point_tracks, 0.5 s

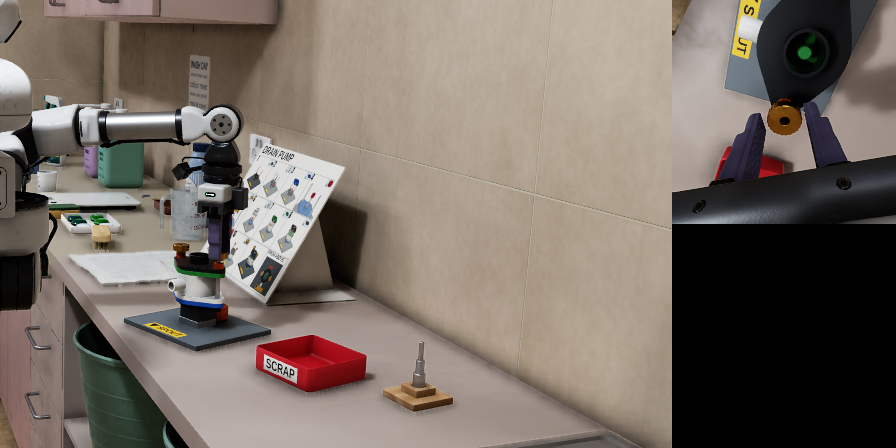R -204 46 1731, -5 98 18, 22 -16 96, 36. Base. Camera 1434, 6 -98 -18
0: (220.7, 181.7, 1.710)
1: (213.1, 252.4, 1.704)
2: (223.9, 246.4, 1.758)
base: (0.000, 0.000, 0.000)

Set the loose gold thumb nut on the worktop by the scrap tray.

0: (220.5, 182.7, 1.710)
1: (203.0, 251.0, 1.720)
2: (233.7, 249.7, 1.743)
